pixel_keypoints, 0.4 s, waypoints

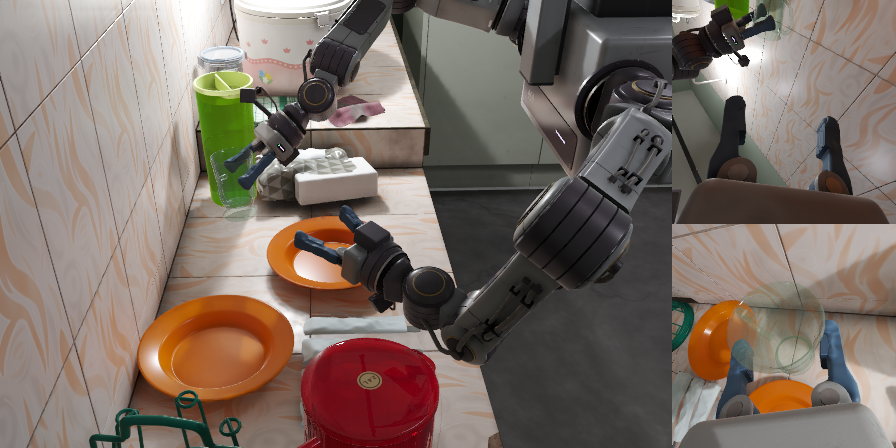R -160 -86 1131, -73 68 -3, -42 -41 81, 66. L -14 6 921, -72 -48 50, -69 39 -61, 72. Base. Camera 1414, 0 -85 -53

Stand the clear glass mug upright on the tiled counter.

R459415549411495561400464550 L555573500464525500511485500 B501499500
